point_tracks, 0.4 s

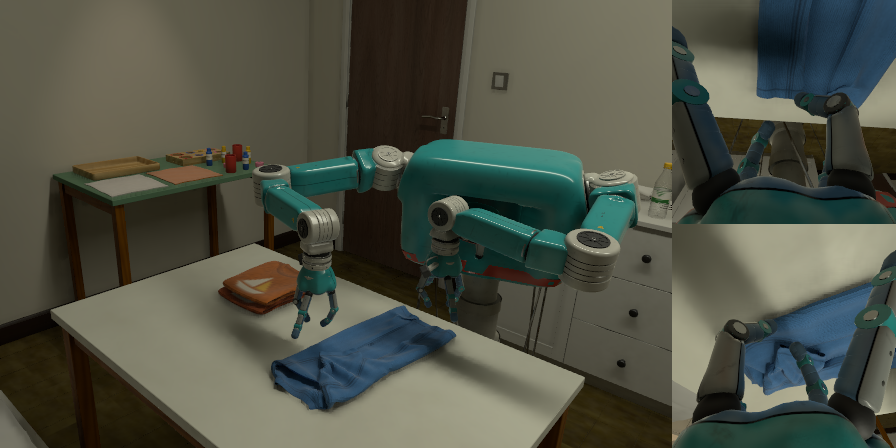R -45 206 1165, -4 94 33, 92 16 -36, 24, tips 0 -19 123, 97 0 108, 0 18 123, -96 0 108. L 236 178 1229, -3 94 33, -99 2 -15, 34, tips 0 24 123, 96 0 108, 0 -24 123, -90 0 114. Base. Camera 655, 3 -94 -33
0: (315.9, 267.2, 1.126)
1: (305.3, 315.8, 1.172)
2: (323.5, 320.3, 1.157)
3: (0.000, -0.019, 0.123)
4: (0.097, 0.000, 0.108)
5: (0.000, 0.018, 0.123)
6: (-0.096, 0.000, 0.108)
10: (443.3, 252.5, 1.189)
11: (426.7, 301.4, 1.225)
12: (449.3, 300.5, 1.233)
13: (0.000, 0.024, 0.123)
14: (0.096, 0.000, 0.108)
15: (0.000, -0.024, 0.123)
16: (-0.090, 0.000, 0.114)
base: (0.000, 0.000, 0.000)

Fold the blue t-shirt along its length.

0: (329.5, 255.8, 1.137)
1: (317.6, 305.3, 1.179)
2: (337.4, 307.4, 1.174)
5: (0.000, 0.019, 0.123)
10: (447.1, 253.2, 1.182)
11: (430.9, 303.2, 1.215)
12: (452.2, 300.6, 1.230)
15: (0.000, -0.023, 0.123)
16: (-0.094, 0.000, 0.110)
